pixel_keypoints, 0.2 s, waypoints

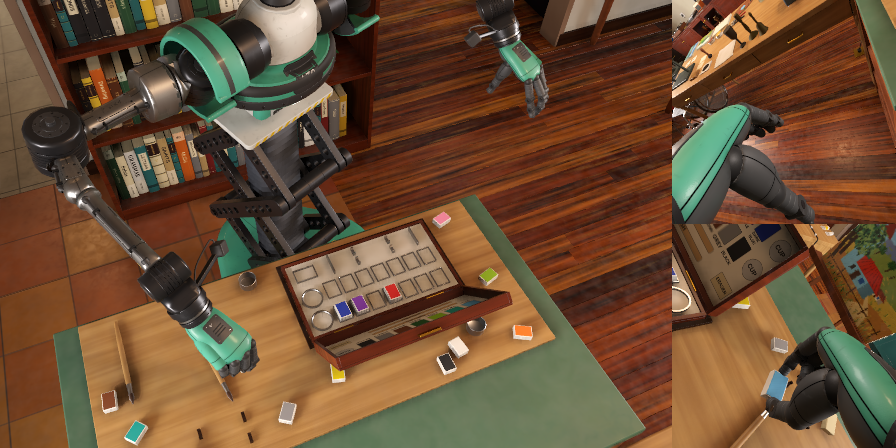R -171 238 1056, -1 61 79, 83 44 -33, 17, tips 15 22 124, 15 66 125, 7 43 67, -10 40 60, -21 40 54. L 407 -286 1397, 1 61 79, -73 -54 43, 96, tips 15 12 123, 21 -106 124, 4 -106 125, -13 -107 122, -28 -104 102. Base. Camera 1075, 0 -61 -79

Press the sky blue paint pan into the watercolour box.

R423625522425669518434680522t501516497i502486496m500500497r500501497l500501498 L686250500 B500500500
